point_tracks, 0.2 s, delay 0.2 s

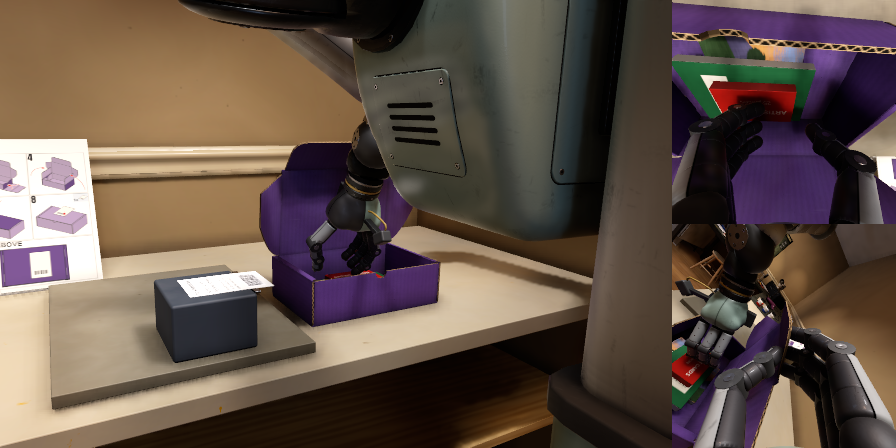R 106 -127 973, -87 6 -49, -22 -94 27, 0, tips 0 -9 144, 23 13 148, 0 6 146, -23 -1 143. L 0 66 912, -27 81 53, -87 3 -49, 50, tips 0 34 145, 23 -30 146, 0 -33 146, -23 -33 147. Base. Camera 321, 2 -98 -20
0: (441.2, 155.0, 1.031)
1: (392.9, 159.9, 0.970)
2: (390.3, 150.2, 0.976)
3: (0.000, -0.009, 0.144)
4: (0.023, 0.013, 0.148)
5: (0.000, 0.006, 0.146)
6: (-0.023, -0.001, 0.143)
10: (355.0, 203.9, 0.849)
11: (317.5, 261.8, 0.895)
12: (352.2, 259.3, 0.929)
13: (0.000, 0.034, 0.145)
14: (0.023, -0.030, 0.146)
15: (0.000, -0.033, 0.146)
16: (-0.023, -0.033, 0.147)
base: (0.000, 0.000, 0.000)

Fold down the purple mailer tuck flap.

0: (441.7, 167.2, 1.034)
1: (392.0, 173.9, 0.978)
2: (392.7, 163.2, 0.974)
3: (0.000, 0.017, 0.127)
4: (0.023, -0.012, 0.136)
5: (0.000, -0.010, 0.138)
6: (-0.023, -0.011, 0.138)
10: (355.5, 208.4, 0.851)
11: (317.3, 265.7, 0.896)
12: (351.8, 263.6, 0.930)
14: (0.023, -0.045, 0.149)
